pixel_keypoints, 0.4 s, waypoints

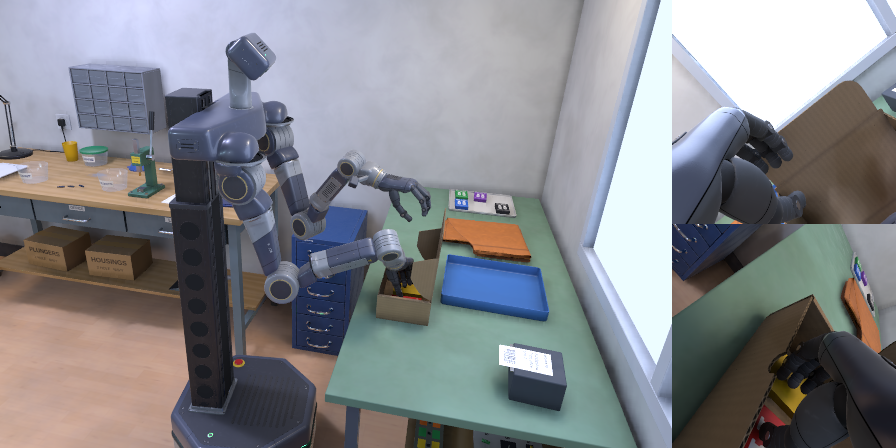R 192 195 1491, 27 89 37, 14 -42 90, 45, tips 15 17 125, 21 77 125, 4 76 125, -12 77 122, -28 79 110. L 227 -27 1422, 47 87 17, -80 33 50, 32, tips 15 -24 124, 21 -71 125, 4 -72 125, -12 -72 122, -28 -74 109. Base. Camera 816, 3 -91 -41

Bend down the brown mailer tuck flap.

R554547502562610499563589504t501499499i501502500m500501500r500500500l500500500 L579413471592473472607463476t500498500i501503500m500503500r500503500l500503500 B500500500
